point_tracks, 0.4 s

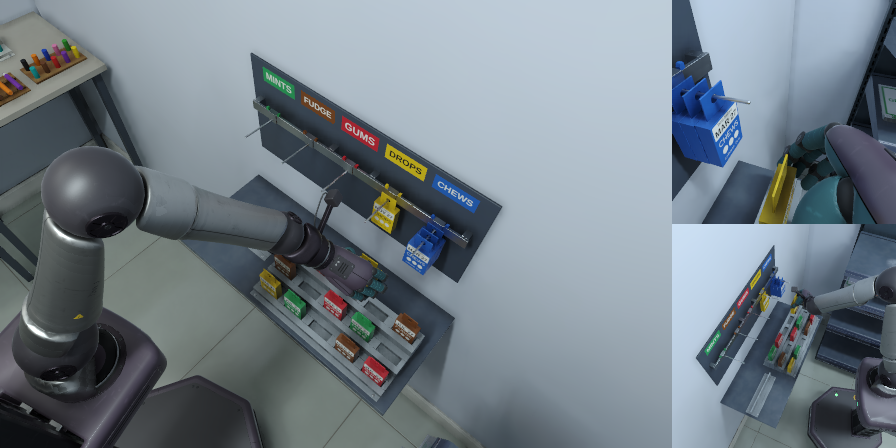R 66 93 961, 32 13 94, 76 55 -33, 53, tips 15 13 124, 21 81 125, 4 82 125, -12 75 122, -28 78 109. Base. Camera 1144, 4 -56 -83
0: (350.5, 264.9, 0.848)
1: (353.2, 257.2, 0.973)
2: (380.9, 277.8, 0.949)
3: (0.015, 0.013, 0.124)
4: (0.021, 0.081, 0.125)
5: (0.004, 0.082, 0.125)
6: (-0.012, 0.075, 0.122)
7: (-0.028, 0.078, 0.109)
base: (0.000, 0.000, 0.000)

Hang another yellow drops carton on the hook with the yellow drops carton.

0: (340.0, 225.6, 0.863)
1: (346.5, 225.0, 0.985)
2: (367.8, 240.3, 0.966)
3: (0.016, 0.024, 0.123)
4: (0.020, 0.073, 0.125)
5: (0.005, 0.079, 0.125)
